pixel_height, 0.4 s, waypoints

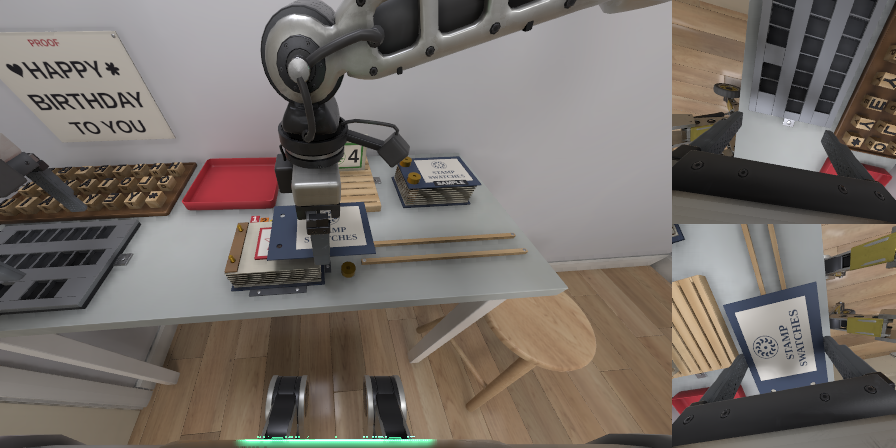R -23 253 221, 0 100 0, 8 0 -100, 103. L -405 242 194, 0 100 0, -8 0 100, 110. Base. Head 0 49. Camera 341, 0 75 66, 100 0 0

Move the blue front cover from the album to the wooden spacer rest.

R417220084500500499497 L043233099500500500501 B500500500 E499500
